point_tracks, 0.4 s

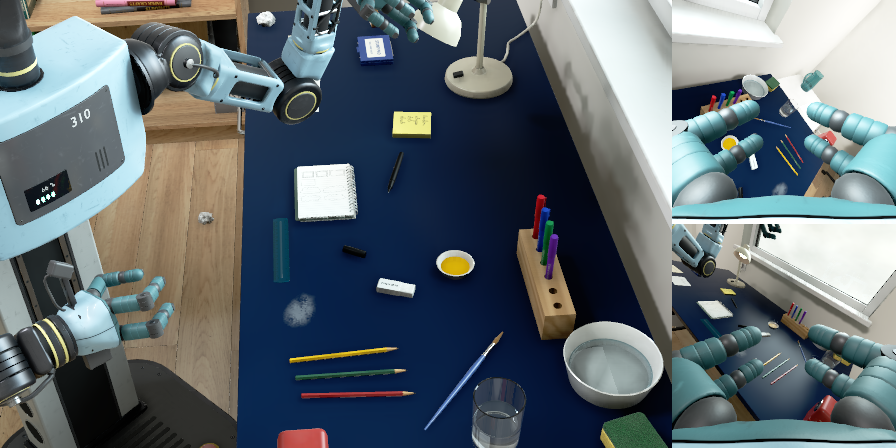R -221 79 1220, 76 -40 52, 61 15 -78, 37, tips 19 -26 110, 19 28 113, -19 28 113, -19 -28 113. L 119 -286 1430, 56 75 -36, -57 3 -82, 38, tips 19 26 111, 19 -28 113, -19 -28 113, -19 28 113. Camera 1150, -4 -75 -66
0: (75.0, 329.5, 1.158)
1: (149.5, 281.3, 1.243)
2: (170.8, 290.4, 1.198)
3: (0.019, -0.026, 0.110)
4: (0.019, 0.028, 0.113)
5: (-0.019, 0.028, 0.113)
6: (-0.019, -0.028, 0.113)
10: (368.9, -23.3, 1.473)
11: (405.3, 27.4, 1.406)
12: (424.8, 32.5, 1.454)
13: (0.019, 0.026, 0.111)
14: (0.019, -0.028, 0.113)
15: (-0.019, -0.028, 0.113)
16: (-0.019, 0.028, 0.113)

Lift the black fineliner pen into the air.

0: (106.2, 335.1, 1.185)
1: (178.3, 292.2, 1.269)
2: (191.4, 287.3, 1.233)
3: (0.019, -0.019, 0.109)
4: (0.019, 0.020, 0.109)
5: (-0.019, 0.020, 0.109)
6: (-0.019, -0.020, 0.109)
10: (367.1, -8.0, 1.506)
11: (408.1, 51.7, 1.470)
12: (414.6, 54.7, 1.513)
13: (0.019, 0.020, 0.109)
14: (0.019, -0.022, 0.109)
15: (-0.019, -0.022, 0.109)
16: (-0.019, 0.022, 0.109)
